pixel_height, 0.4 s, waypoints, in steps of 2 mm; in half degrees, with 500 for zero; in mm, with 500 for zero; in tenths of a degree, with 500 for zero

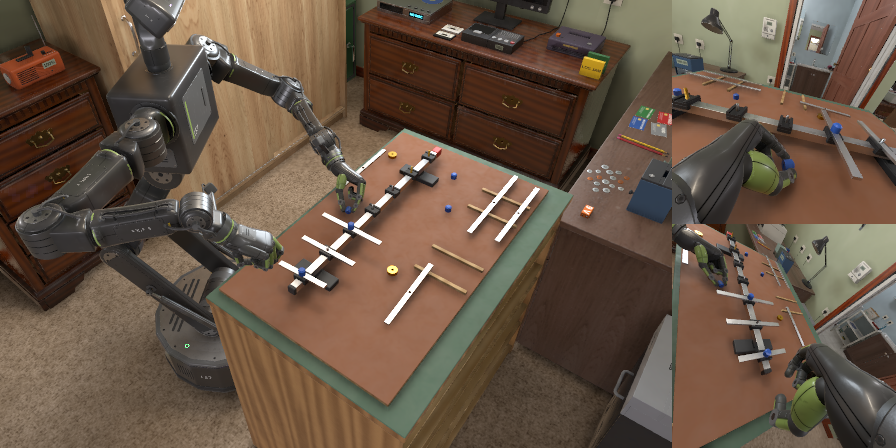R -197 913 806, 0 100 0, 99 0 13, 15, tips 18 26 107, 17 68 107, 6 43 74, -10 40 66, -21 39 60. L 11 1031 1123, -12 62 -77, -97 11 23, 5, tips 16 -32 125, 15 -60 126, 6 -44 67, -10 -41 59, -22 -41 54. Base. Camera 1926, -2 70 72, 100 3 0

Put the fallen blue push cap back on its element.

R259264507500500500501t500500501i500500500m500500500r500500499l501500500 L353199447499518500495t501493498i501507498m500500500r500500501l500500500 B500500500
